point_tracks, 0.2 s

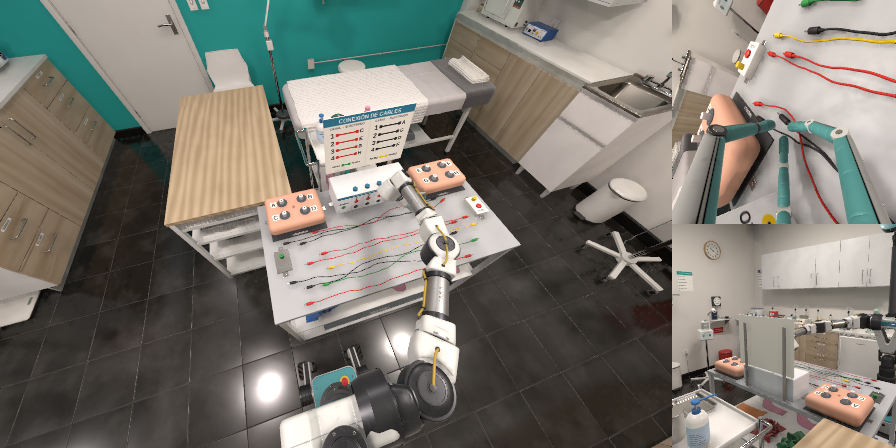R 442 -98 1166, 74 17 66, -61 57 54, 20, tips 0 -22 200, 12 6 200, -12 6 200. Base. Camera 971, 0 -54 -84
0: (407.8, 198.6, 1.087)
1: (423.1, 201.7, 1.155)
2: (416.8, 206.4, 1.177)
3: (0.000, -0.022, 0.200)
4: (0.012, 0.006, 0.200)
5: (-0.012, 0.006, 0.200)
base: (0.000, 0.000, 0.000)

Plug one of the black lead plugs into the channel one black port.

0: (413.0, 198.9, 1.098)
1: (427.6, 201.9, 1.167)
2: (421.4, 206.6, 1.188)
4: (0.013, 0.007, 0.200)
5: (-0.013, 0.007, 0.200)
